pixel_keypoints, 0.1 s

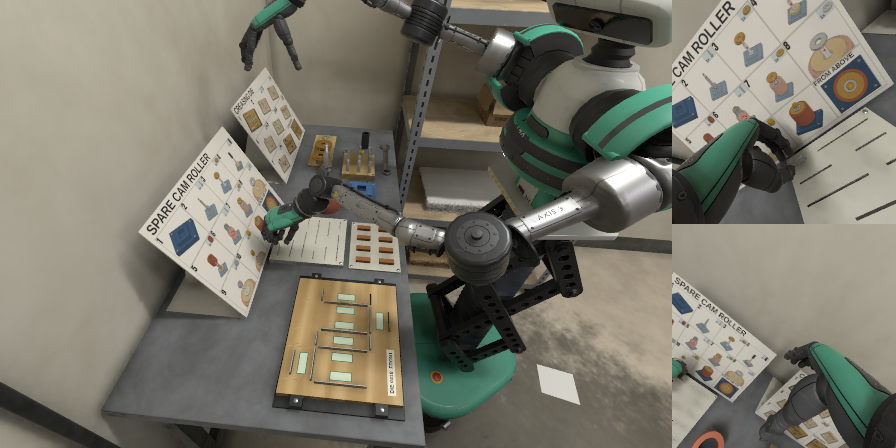R -148 -373 726, 0 74 67, -100 0 1, 96, tips 15 -12 123, 21 106 124, 4 106 125, -13 107 122, -28 104 102. L -144 40 819, -11 74 66, 99 14 1, 11, tips 15 -34 124, 24 -60 125, 6 -60 125, -10 -40 66, -21 -39 59. Base. Camera 657, 3 -73 -68

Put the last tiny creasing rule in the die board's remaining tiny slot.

R428169499 L442474519446527517437525517t500500500i500501500r500500500l501500499 B500500500
